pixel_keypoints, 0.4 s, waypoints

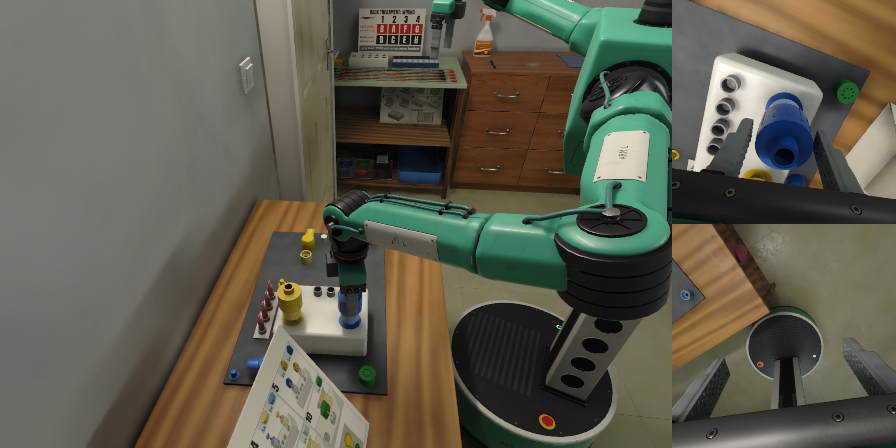R 286 -476 1066, 2 79 62, 48 -55 68, 110. L 29 149 796, 2 79 62, 8 61 -79, 58. Base. Camera 764, -2 -79 -62

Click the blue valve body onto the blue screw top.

R610163500596247500610229500 L513540493515629492511582498 B500500500
